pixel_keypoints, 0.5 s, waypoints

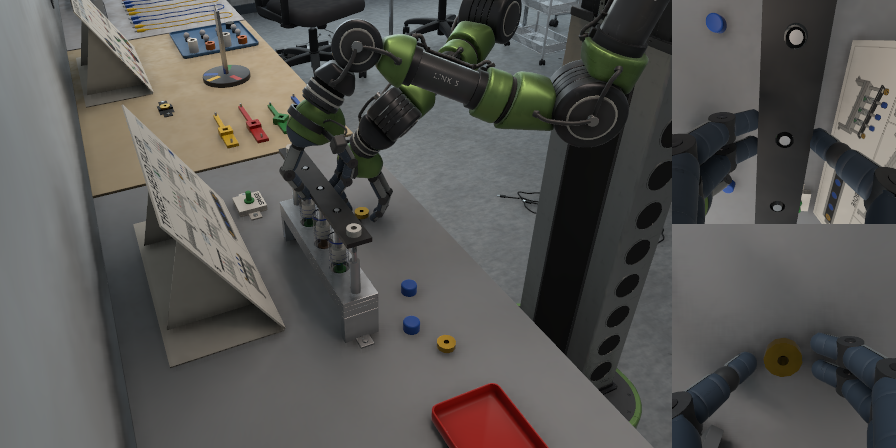R 53 -30 1268, 6 80 59, 92 18 -34, 42, tips 0 -30 146, 12 29 147, -12 29 146. L -25 -59 1007, 5 80 59, -92 26 -28, 35, tips 0 27 145, 12 -25 146, -12 -25 146. Base. Camera 1549, -5 -80 -59

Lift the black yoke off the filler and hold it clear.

R522401500512473499538480501t500500500i500500500m500500500 L477327488471433490494424486t500488497i500509497m500510497 B500500500
